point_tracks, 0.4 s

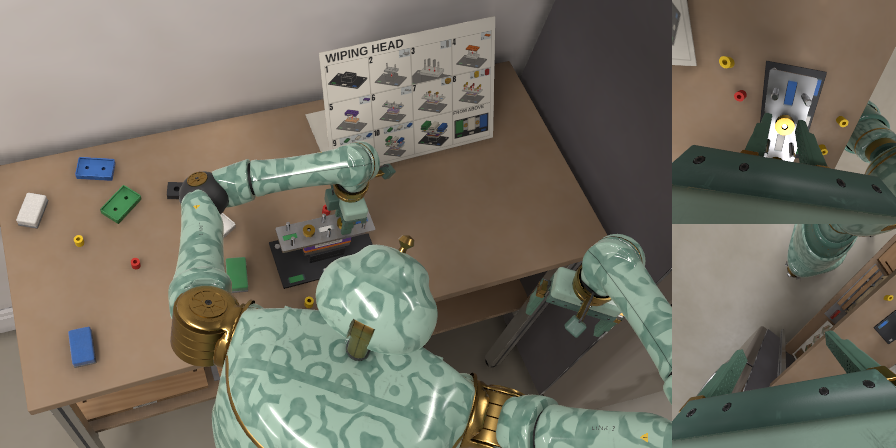R 395 162 1338, -9 50 86, -95 -30 7, 110. L 16 -7 1628, -9 50 86, 26 84 -47, 34. Base. Camera 1506, 9 -50 -86
0: (590.5, 287.3, 1.235)
1: (601.0, 328.7, 1.334)
2: (527.7, 305.2, 1.343)
10: (348.8, 188.5, 1.525)
11: (346.0, 230.5, 1.615)
12: (339.1, 208.9, 1.640)
base: (0.000, 0.000, 0.000)

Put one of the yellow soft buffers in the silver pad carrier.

0: (590.5, 287.3, 1.235)
1: (601.1, 328.7, 1.334)
2: (527.8, 305.2, 1.343)
10: (352.5, 191.8, 1.489)
11: (350.4, 234.2, 1.580)
12: (341.7, 212.4, 1.604)
